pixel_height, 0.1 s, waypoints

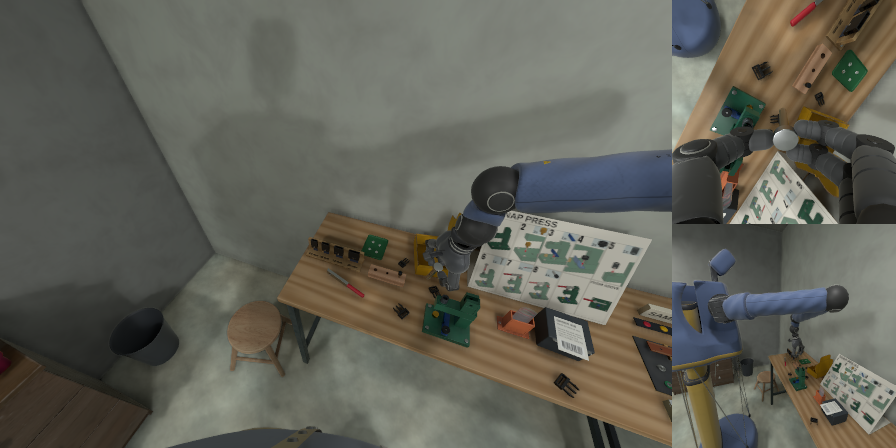R 306 643 455, 3 96 27, -15 -26 95, 17, tips 0 -22 159, 15 21 160, -15 14 159. Base. Camera 883, 0 70 71, 100 1 0

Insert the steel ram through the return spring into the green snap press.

R451277240483501495486t500507496i500493497m500497499 B500500499
